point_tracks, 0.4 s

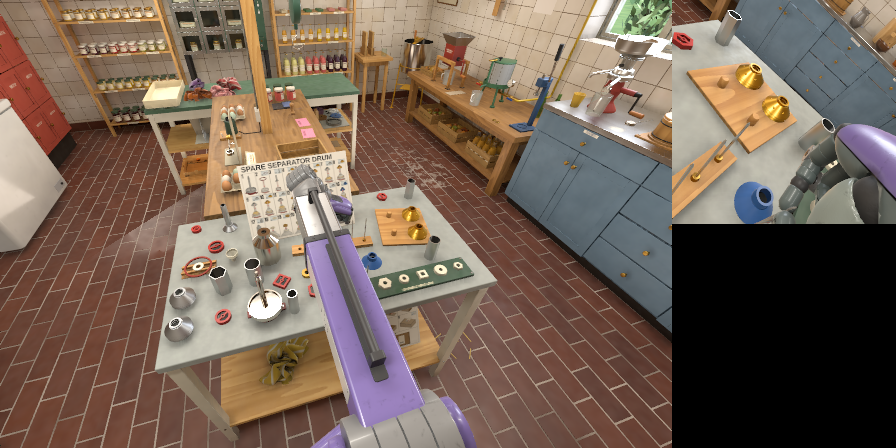R 8 -2 954, 0 74 67, 94 -23 26, 0, tips 18 39 103, 20 54 103, 6 33 72, -8 29 66, -17 31 58. Base. Camera 833, 0 -74 -67
0: (337.9, 192.3, 0.873)
1: (334.6, 223.2, 0.951)
2: (340.4, 221.8, 0.956)
3: (0.018, 0.039, 0.103)
4: (0.020, 0.054, 0.103)
5: (0.006, 0.033, 0.072)
6: (-0.008, 0.029, 0.066)
7: (-0.017, 0.031, 0.058)
base: (0.000, 0.000, 0.000)

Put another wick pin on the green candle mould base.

0: (368.8, 206.1, 0.831)
1: (362.6, 236.8, 0.911)
2: (369.0, 236.3, 0.912)
3: (0.018, 0.042, 0.101)
4: (0.020, 0.051, 0.101)
5: (0.006, 0.032, 0.073)
6: (-0.008, 0.029, 0.065)
7: (-0.017, 0.031, 0.059)
